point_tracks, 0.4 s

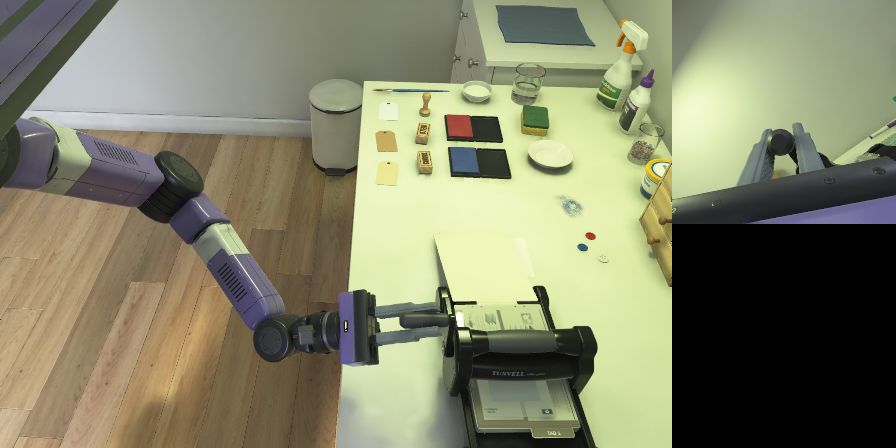R 142 143 811, 89 -18 -41, 2 93 -38, 24. Camera 863, -1 -70 -71
0: (357.0, 327.3, 0.860)
1: (429.1, 304.1, 0.819)
2: (431.7, 333.7, 0.802)

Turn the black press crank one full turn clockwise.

0: (357.7, 329.2, 0.852)
1: (432.2, 322.2, 0.802)
2: (432.7, 336.2, 0.799)
